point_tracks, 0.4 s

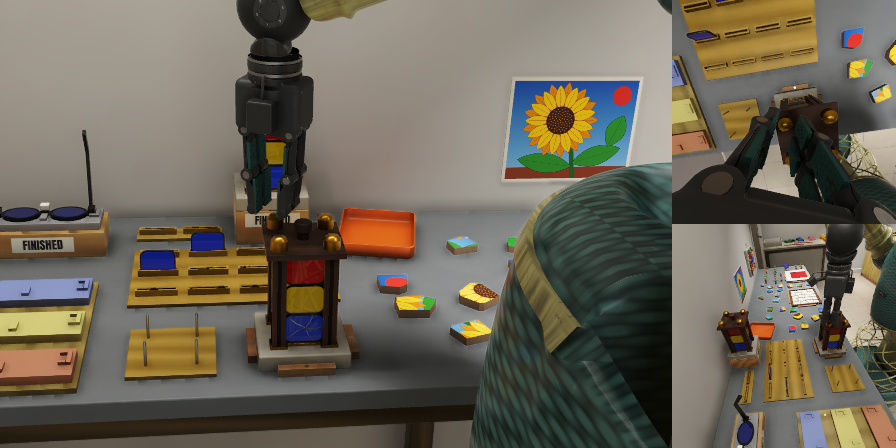R -76 -35 1152, -3 92 39, 95 15 -28, 25. Base. Camera 1426, 3 -92 -40
0: (273.7, 99.1, 1.105)
1: (256.0, 192.0, 1.159)
2: (290.0, 197.2, 1.146)
base: (0.000, 0.000, 0.000)

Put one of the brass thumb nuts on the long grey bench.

0: (274.8, 98.3, 1.106)
1: (268.1, 187.3, 1.172)
2: (279.6, 200.2, 1.134)
